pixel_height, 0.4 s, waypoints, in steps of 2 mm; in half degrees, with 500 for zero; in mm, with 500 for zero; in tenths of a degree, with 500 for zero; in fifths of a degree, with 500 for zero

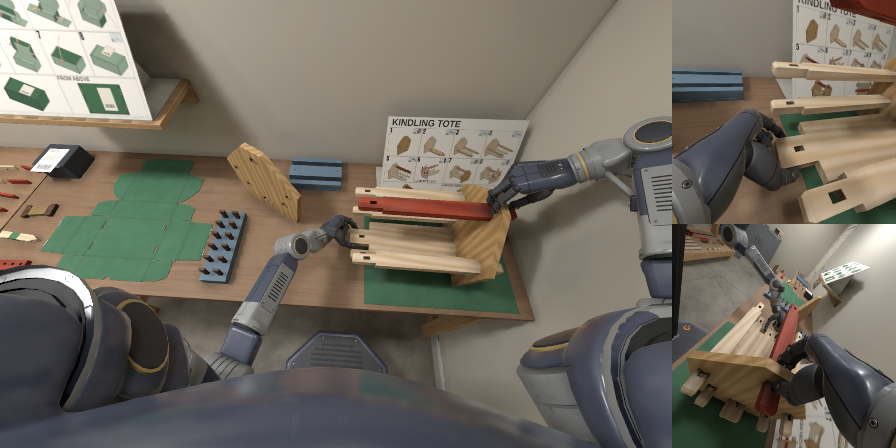R 387 476 321, -16 99 2, -98 -16 10, 12, tips 16 34 124, 26 60 125, 7 61 125, -10 42 56, -22 42 51. L 59 686 349, 71 70 -6, -7 -1 -100, 28, tips 15 -17 124, 17 -75 126, 6 -45 62, -10 -43 56, -22 -41 51. Base. Head 4 60. Camera 1604, 0 87 50, 100 0 0

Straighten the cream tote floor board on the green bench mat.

R499208559499500499489t504530487i495483493m498485492r500500500l501500500 L355235461500501500485t501466490i503533490m500500500r500500500l501501500 E499500
